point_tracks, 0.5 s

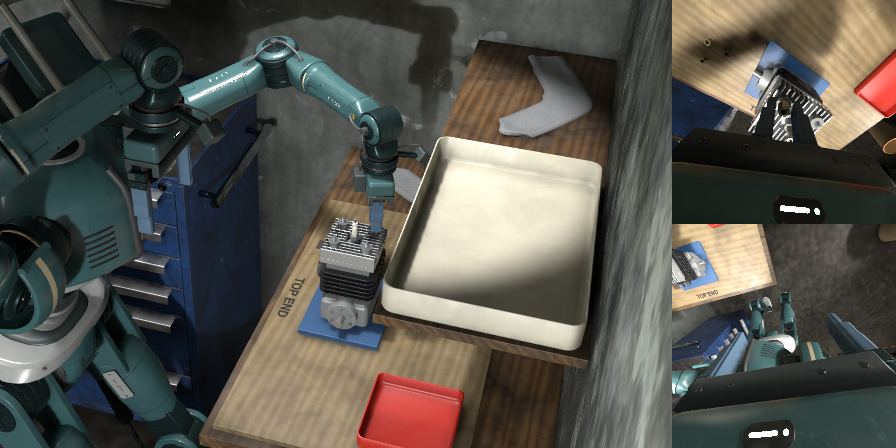R -230 -34 1229, -3 80 60, -29 56 -77, 110. L 75 -6 1721, -3 80 59, 7 59 -80, 22. Base. Camera 1240, 3 -80 -60
0: (157.5, 121.1, 1.158)
1: (185.1, 173.1, 1.280)
2: (143.6, 225.4, 1.179)
10: (377.8, 166.6, 1.649)
11: (375.6, 226.5, 1.704)
12: (373.3, 213.5, 1.737)
base: (0.000, 0.000, 0.000)

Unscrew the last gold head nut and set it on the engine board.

0: (157.6, 121.2, 1.157)
1: (185.2, 173.1, 1.279)
2: (143.7, 225.5, 1.179)
10: (377.8, 166.5, 1.650)
11: (372.3, 223.0, 1.712)
12: (376.4, 217.0, 1.728)
